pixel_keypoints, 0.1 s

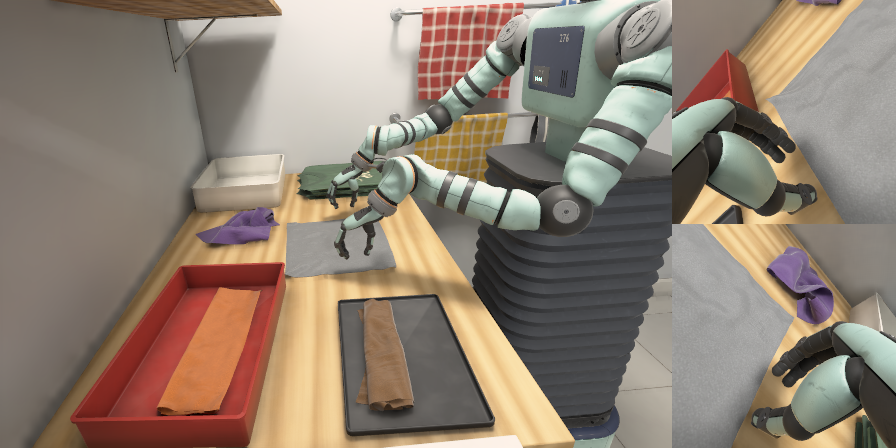R 23 -58 1118, 3 91 42, -100 6 -5, 32, tips 12 17 105, 18 62 106, 4 61 105. L 45 61 863, 3 90 43, 100 -6 5, 32, tips 13 -17 105, 18 -62 105, 3 -62 105. Base. Camera 1258, -5 -90 -43

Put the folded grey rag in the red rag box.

R507418504519476505498478504t500500500 L521475518532546517513549517t500500500m500501500 B500500500
